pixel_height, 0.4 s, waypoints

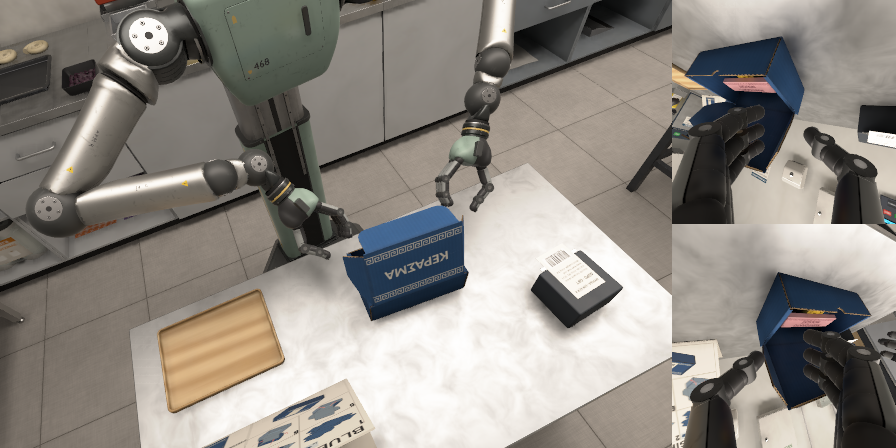R -86 724 494, 62 68 -38, 66 -19 73, 44, tips 0 -32 145, 23 30 146, 0 30 146, -23 30 146. L 206 722 583, -26 61 -75, 96 24 -14, 45, tips 0 32 145, 23 -30 147, 0 -30 147, -23 -30 147. Base. Camera 867, -9 80 60, 99 11 0

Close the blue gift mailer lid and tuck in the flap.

R327246141496508494500t500500501i500500500m500500500r500499500 L460201144500500500501t500500500i500500500m500499500r500500500 B500500500
